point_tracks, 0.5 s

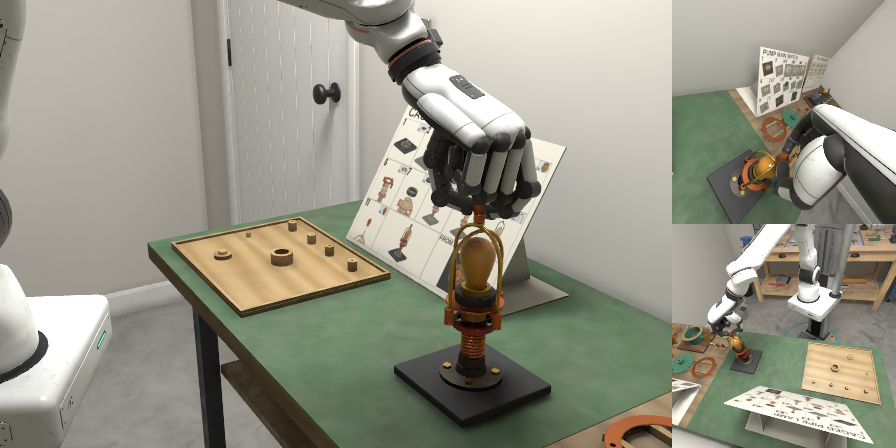R 175 -5 914, 2 94 34, 82 18 -54, 3, tips 24 49 153, 26 83 156, 9 64 89, -14 61 79, -31 60 72. Camera 554, -1 -94 -35
0: (482.1, 122.8, 0.873)
1: (468.6, 216.9, 0.920)
2: (486.1, 220.4, 0.908)
3: (0.024, 0.049, 0.153)
4: (0.026, 0.083, 0.156)
5: (0.009, 0.064, 0.089)
6: (-0.014, 0.061, 0.079)
7: (-0.031, 0.060, 0.072)

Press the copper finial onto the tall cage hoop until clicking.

0: (481.1, 130.3, 0.876)
1: (468.4, 224.0, 0.922)
2: (483.3, 227.1, 0.911)
3: (0.026, 0.065, 0.147)
4: (0.029, 0.067, 0.148)
7: (-0.031, 0.060, 0.073)
